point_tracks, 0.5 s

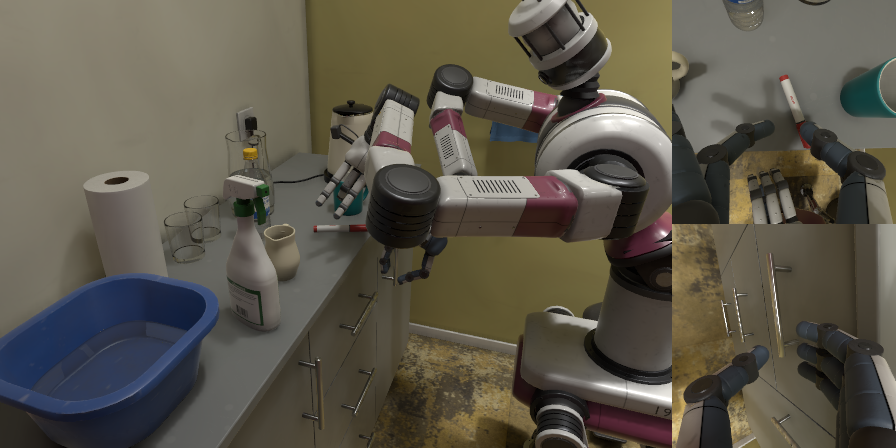R 134 107 1127, -61 74 28, -76 -65 7, 27, tips 0 -24 144, 23 20 146, 0 20 146, -23 20 146. L 23 -71 1120, -41 68 61, 42 -45 78, 24, tips 0 25 144, 23 -101 131, 0 -17 145, -23 -101 131. Camera 758, -2 -90 -43
0: (429.1, 230.9, 1.094)
1: (402.0, 276.9, 1.125)
2: (386.2, 263.5, 1.128)
3: (0.000, -0.024, 0.144)
4: (0.023, 0.020, 0.146)
5: (0.000, 0.020, 0.146)
6: (-0.023, 0.020, 0.146)
10: (369.4, 150.4, 1.047)
11: (349.4, 187.4, 1.138)
12: (341.4, 195.4, 1.103)
13: (0.000, 0.025, 0.144)
14: (0.023, -0.101, 0.131)
15: (0.000, -0.017, 0.145)
16: (-0.023, -0.101, 0.131)

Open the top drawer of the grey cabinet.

0: (422.5, 244.8, 1.094)
1: (396.8, 290.3, 1.130)
2: (379.6, 276.3, 1.132)
3: (0.000, -0.025, 0.144)
4: (0.023, 0.023, 0.146)
5: (0.000, 0.023, 0.146)
6: (-0.023, 0.023, 0.146)
10: (360.5, 153.0, 1.111)
11: (344.9, 193.2, 1.194)
12: (338.9, 201.7, 1.148)
13: (0.000, 0.026, 0.145)
14: (0.023, -0.102, 0.129)
15: (0.000, -0.024, 0.147)
16: (-0.023, -0.102, 0.129)
